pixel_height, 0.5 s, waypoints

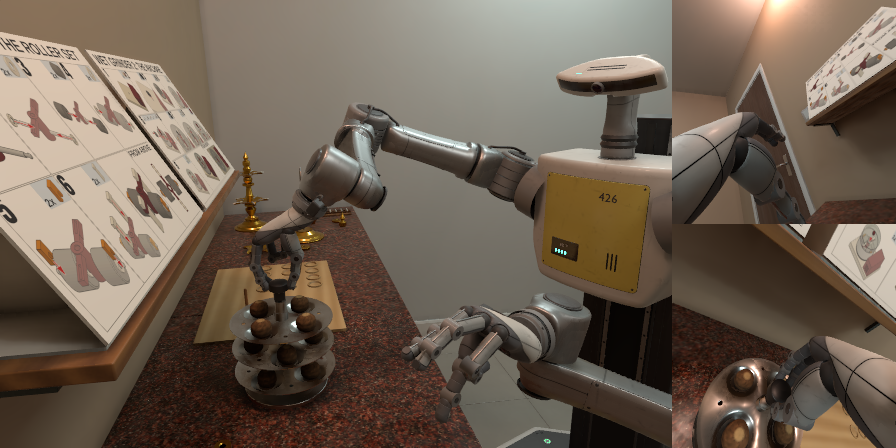R -123 340 825, 0 100 -1, -97 1 26, 29, tips 15 28 134, 26 74 135, 7 73 135, -11 44 63. L 90 322 464, -76 46 -45, 27 87 42, 104, tips 9 10 133, 25 -111 135, 7 -113 136, -11 -44 71. Base. Camera 558, -1 27 96, 100 5 0

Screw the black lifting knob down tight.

R279281218502545501502t500499500i500502500m500502501r500499501 L429382237500500500500t500500500i501498499m500501500r500500500 B500500500
